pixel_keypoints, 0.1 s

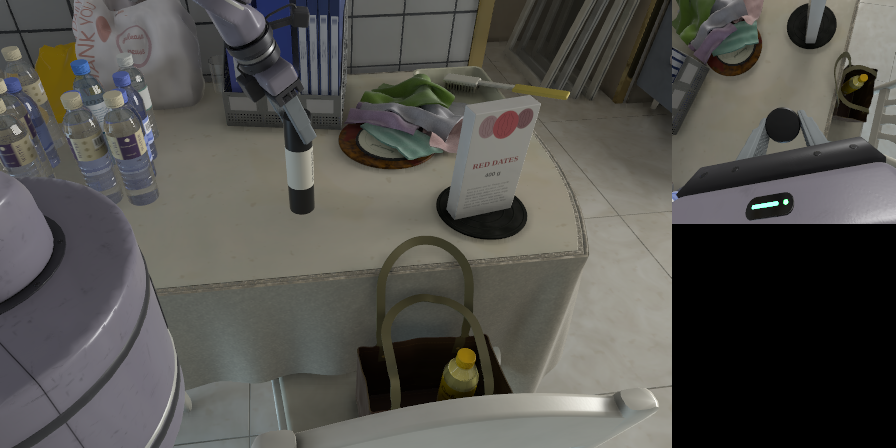R -64 -163 864, 32 54 78, 56 55 -62, 47. Camera 1450, 0 -75 -66

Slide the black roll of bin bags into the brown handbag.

R451284463475358461490382463
